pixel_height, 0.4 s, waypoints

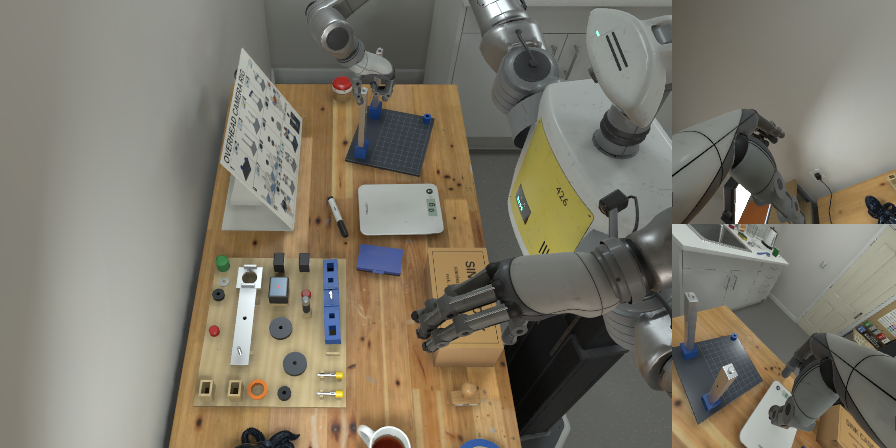R 87 938 1070, -3 100 -3, 98 3 19, 28, tips 14 20 134, 17 82 135, 6 47 80, -11 44 71. L 145 570 280, -48 87 -11, 86 49 15, 104, tips 9 10 133, 25 -112 135, 6 -113 135, -11 -113 131. Base. Camera 1229, 0 81 59, 100 0 0

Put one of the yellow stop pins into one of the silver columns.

R365153244496464503501t500500500i500499500m500500500r500500500 L468324659500500500500
